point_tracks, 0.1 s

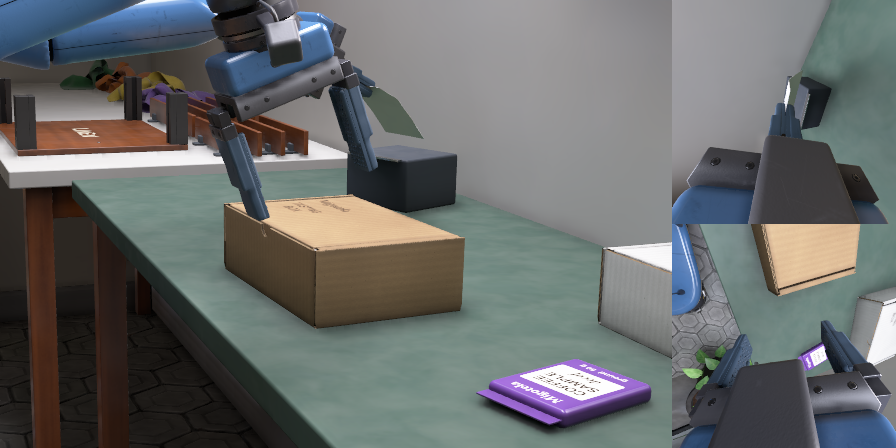R -22 -38 921, 29 89 34, 86 -40 32, 94. L 32 -180 1424, 68 31 66, -36 93 -7, 0. Base. Camera 300, 2 -98 -21
0: (263.7, 42.3, 0.880)
1: (248.8, 204.9, 0.902)
2: (366.0, 152.1, 0.939)
10: (294.2, 46.2, 1.344)
11: (356.6, 92.0, 1.423)
12: (362.2, 77.7, 1.424)
base: (0.000, 0.000, 0.000)

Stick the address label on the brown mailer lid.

0: (263.8, 42.5, 0.880)
1: (248.9, 204.9, 0.903)
2: (366.1, 152.2, 0.939)
10: (290.1, 46.3, 1.299)
11: (354.9, 96.8, 1.375)
12: (361.0, 82.4, 1.376)
